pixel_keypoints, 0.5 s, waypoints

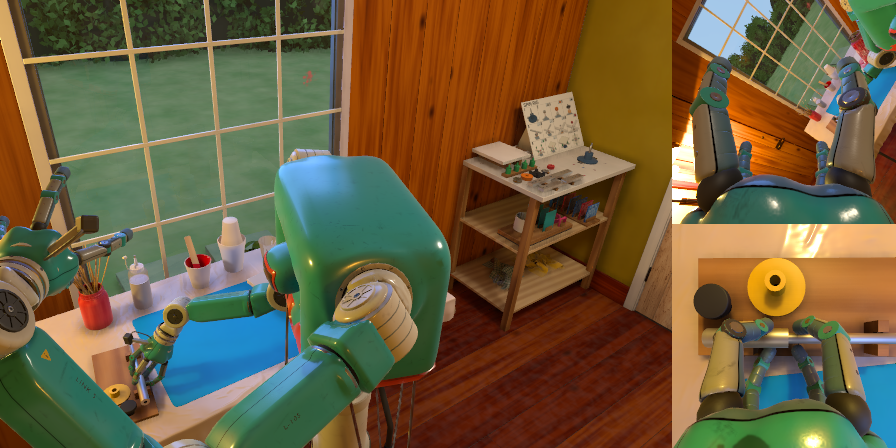R -517 406 1407, -52 84 16, 18 -8 98, 33, tips 0 -25 124, 22 0 123, 0 22 123, -23 0 123. L -339 7 663, -10 -40 91, 98 11 16, 126, tips 0 73 123, 73 0 123, 0 -73 123, -73 0 123. Base. Camera 1101, 3 -87 -50

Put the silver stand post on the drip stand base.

R327673500301731503310722498t500499500i494500500m500491500r500500500 L188577500 B500500500
